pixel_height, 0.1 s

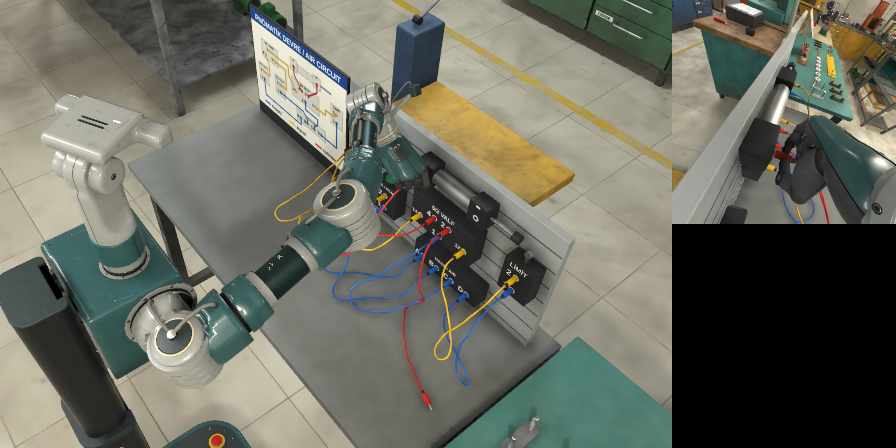R 179 982 1013, 23 95 22, 53 7 -84, 0, tips 16 37 106, 18 57 109, 6 45 63, -10 43 56, -22 42 50. Base. Camera 1277, 0 74 67, 100 0 0

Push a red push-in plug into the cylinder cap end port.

R418179296501501499500t507524483i506477482m500500500r500500500l500499500 B500500500
